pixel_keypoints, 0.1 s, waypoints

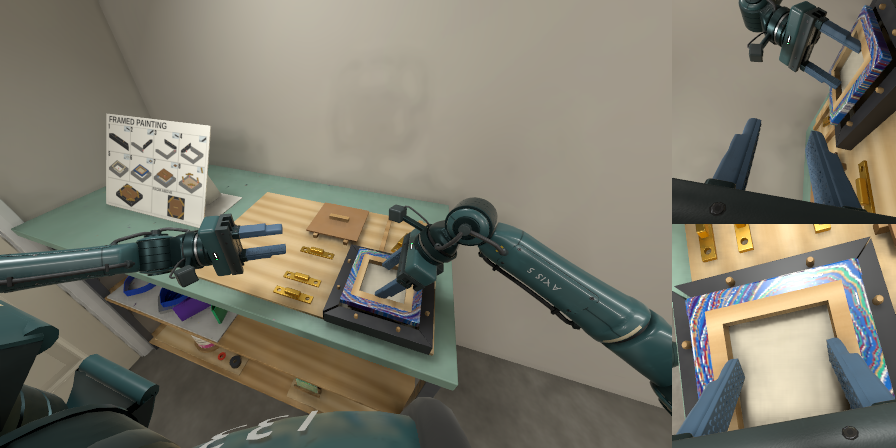R 105 114 497, -48 57 67, 33 -59 74, 71. L -110 30 449, 98 -11 15, 0 79 61, 40. Base. Camera 462, 0 -78 -62

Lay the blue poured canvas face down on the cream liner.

R589541511543611503552558513 L375534500444539501439505500 B500500500
